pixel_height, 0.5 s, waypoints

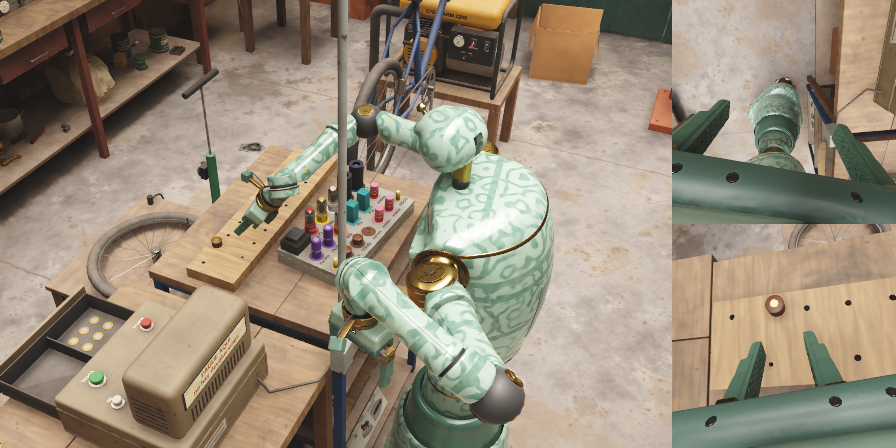R -258 1270 1539, -58 79 19, 32 1 95, 42. L 42 1056 882, 0 100 1, -72 0 69, 110. Base. Camera 1390, 0 64 77, 100 0 0

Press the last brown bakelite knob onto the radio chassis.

R215231081502469505500 L359361334 B500500500
